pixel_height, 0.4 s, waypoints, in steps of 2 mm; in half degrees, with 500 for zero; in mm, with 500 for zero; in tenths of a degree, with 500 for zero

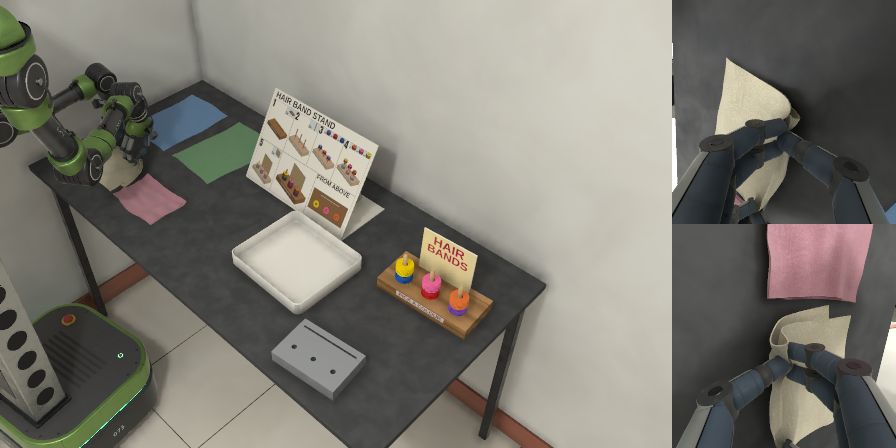R -650 1395 1776, -26 91 -32, -56 -41 -72, 0, tips 0 -3 141, 12 9 145, -12 8 145. L -744 1395 1864, -20 91 -36, 45 41 79, 0, tips 0 2 142, 12 -7 145, -12 -6 145. Base. Camera 2214, 0 69 73, 100 0 0

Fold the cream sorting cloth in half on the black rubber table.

R135159407499500501500t500512494i500488495m500488495 L113143407499500501500t500487493i500512495m500512495 B500500500
